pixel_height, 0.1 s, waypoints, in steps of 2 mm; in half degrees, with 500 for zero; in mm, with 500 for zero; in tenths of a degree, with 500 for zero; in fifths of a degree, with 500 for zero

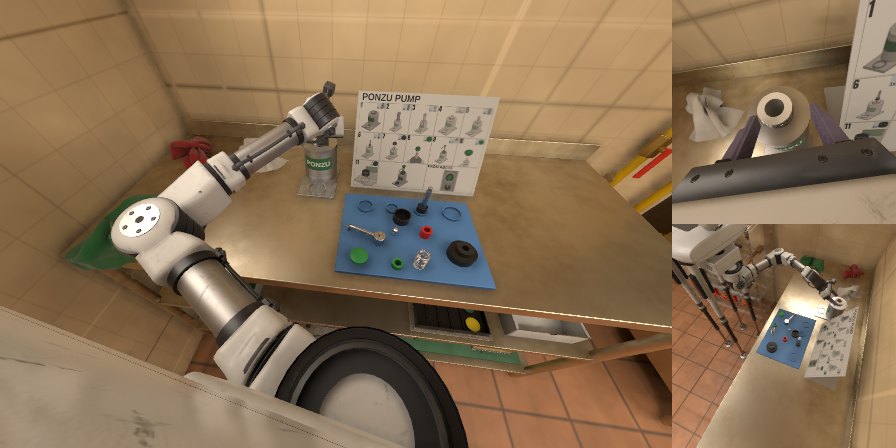R -37 349 657, -2 61 79, 100 0 2, 70. Base. Head 16 50. Camera 1411, 0 76 64, 100 0 0

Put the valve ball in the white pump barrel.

R339153517496524501500 B500500500 E504499
